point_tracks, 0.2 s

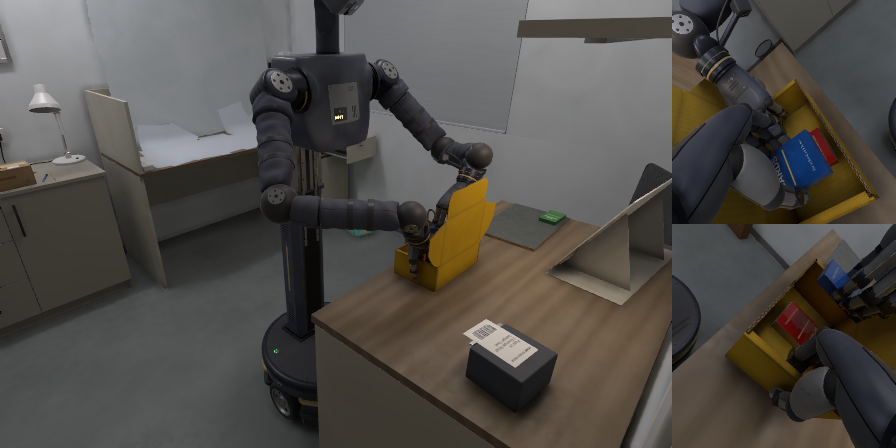R 221 130 1094, -2 92 38, 62 -29 73, 4, tips 16 33 123, 21 53 126, 4 51 123, -13 48 122, -28 88 110. L 311 14 1155, 1 90 43, 73 -30 61, 53, tips 16 -3 125, 21 -72 126, 4 -71 126, -13 -71 122, -27 -67 109. Base. Camera 1442, -1 -90 -43
0: (421.7, 230.3, 1.048)
1: (415.0, 272.9, 1.085)
2: (419.2, 269.6, 1.103)
3: (0.016, 0.033, 0.123)
4: (0.021, 0.053, 0.126)
5: (0.004, 0.051, 0.123)
6: (-0.013, 0.048, 0.122)
7: (-0.028, 0.088, 0.110)
10: (449.2, 188.2, 1.103)
11: (451.6, 223.9, 1.178)
12: (437.0, 231.9, 1.133)
13: (0.016, -0.003, 0.125)
14: (0.021, -0.072, 0.126)
15: (0.004, -0.071, 0.126)
16: (-0.013, -0.071, 0.122)
17: (-0.027, -0.067, 0.109)
base: (0.000, 0.000, 0.000)

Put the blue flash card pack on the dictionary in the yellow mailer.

0: (420.9, 233.1, 1.050)
1: (414.3, 275.3, 1.088)
2: (417.8, 272.5, 1.103)
3: (0.016, 0.051, 0.118)
4: (0.021, 0.042, 0.121)
5: (0.004, 0.048, 0.122)
6: (-0.012, 0.047, 0.121)
7: (-0.027, 0.089, 0.110)
10: (445.0, 199.8, 1.100)
11: (446.4, 236.0, 1.169)
12: (434.3, 242.6, 1.133)
13: (0.015, -0.016, 0.125)
14: (0.021, -0.066, 0.125)
15: (0.004, -0.066, 0.124)
16: (-0.013, -0.069, 0.121)
17: (-0.027, -0.068, 0.109)
